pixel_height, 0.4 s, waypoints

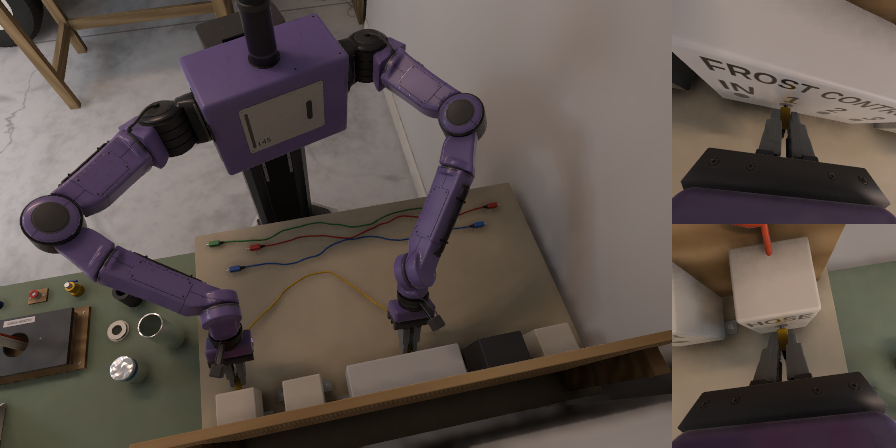R -227 987 107, 4 85 -53, -98 -7 -19, 13. L 167 987 180, 0 80 -60, -97 -14 -19, 13. Base. Camera 1043, 0 89 45, 100 0 0

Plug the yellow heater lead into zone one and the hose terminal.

R238381053500500500487 L408347053500500500487 B500500500
